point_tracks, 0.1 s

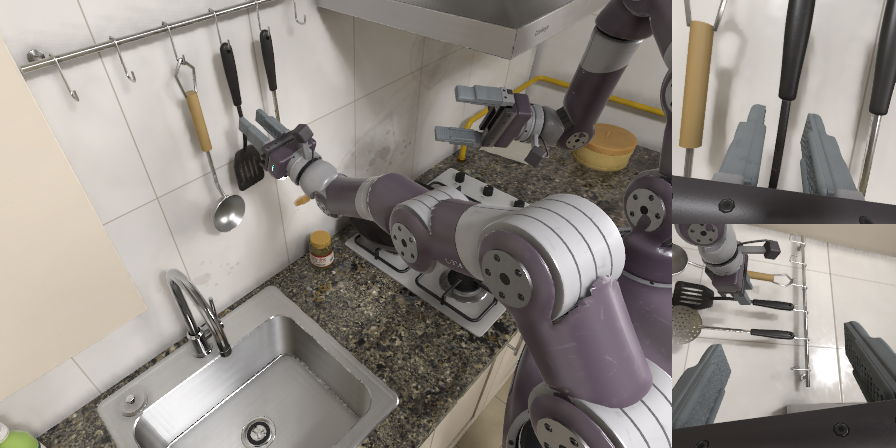R 203 -191 769, -99 -8 -10, 13 -44 -89, 94. L -158 -194 833, -72 -65 26, 66 -51 55, 31. Camera 946, -4 -74 -67
0: (515.5, 121.3, 0.781)
1: (439.7, 134.5, 0.819)
2: (463.2, 91.1, 0.718)
10: (296.0, 159.4, 0.802)
11: (262.5, 116.1, 0.848)
12: (241.9, 126.4, 0.819)

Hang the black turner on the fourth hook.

0: (516.4, 121.3, 0.779)
1: (440.4, 134.5, 0.818)
2: (464.0, 91.2, 0.717)
10: (316.0, 162.0, 0.765)
11: (285.5, 120.5, 0.833)
12: (251.3, 138.8, 0.786)
